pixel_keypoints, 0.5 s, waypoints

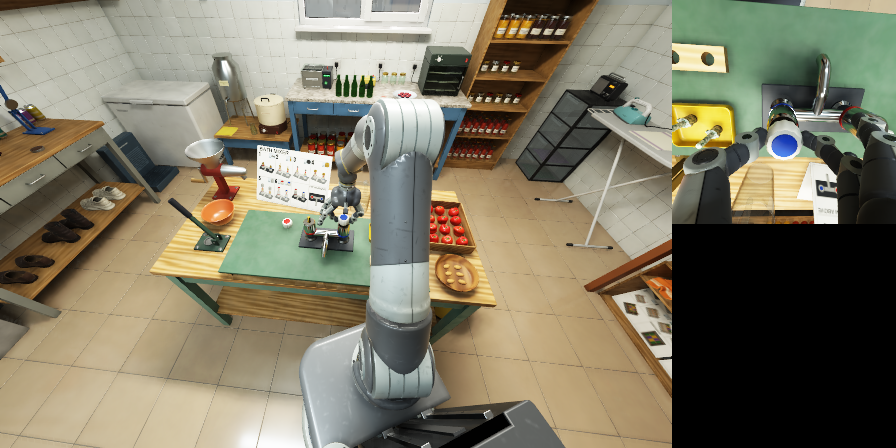R 33 -22 935, -4 65 76, -99 -10 4, 40, tips 0 -33 175, 30 96 176, 0 30 177, -30 96 176. Base. Head -19 49. Camera 897, 0 -66 -75

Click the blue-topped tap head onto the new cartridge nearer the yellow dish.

R509464516512496515502495514t500529489i500499500m500457481r500500500 B500500500 E500500
